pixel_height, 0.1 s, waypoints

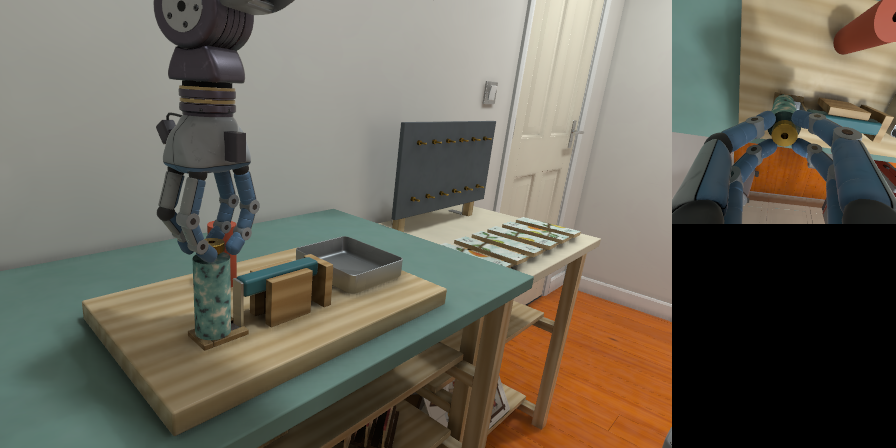R -138 188 509, 0 100 0, 59 0 81, 17, tips 19 -17 147, 18 17 147, -18 17 147, -18 -17 146. Base. Camera 347, 2 29 96, 100 -6 0

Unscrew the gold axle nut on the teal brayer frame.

R211241159500581499501t500500500i500500500m500500500r500500500 B500500500
